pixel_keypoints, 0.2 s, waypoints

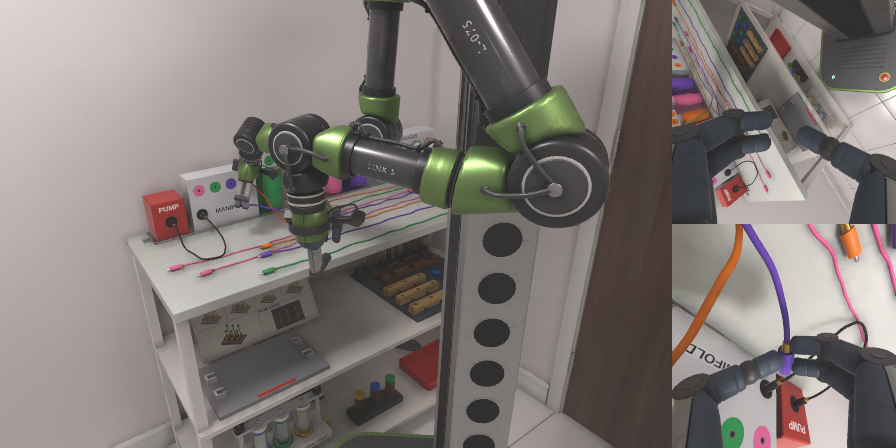R -270 -52 1373, -22 91 36, 2 37 -93, 6, tips 0 -10 127, 12 13 130, -12 13 131. L -12 46 851, 22 45 86, -16 89 -43, 21, tips 0 20 130, 12 -18 131, -12 -18 131. Base. Camera 591, -4 -92 -40

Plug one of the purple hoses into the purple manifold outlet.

R409406498404463499403465505t500508495i500492496m500490495 L475490500491550501494523499t500500500i500500500m500500500 B500500500
